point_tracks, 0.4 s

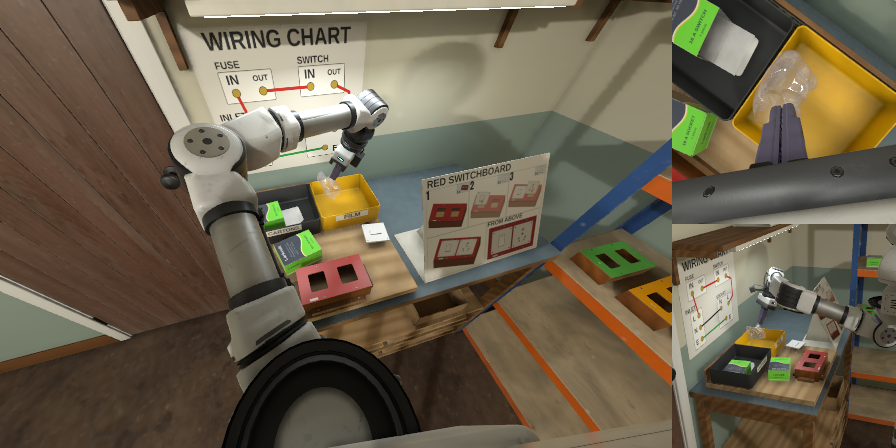R -4 -151 688, -36 49 79, 42 -67 61, 0. Base. Camera 601, 0 -67 -74
0: (350.1, 143.8, 0.593)
1: (332.4, 175.6, 0.682)
2: (335.2, 172.1, 0.695)
base: (0.000, 0.000, 0.000)

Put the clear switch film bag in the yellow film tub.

0: (363.1, 153.8, 0.610)
1: (345.7, 180.1, 0.710)
2: (349.9, 177.4, 0.720)
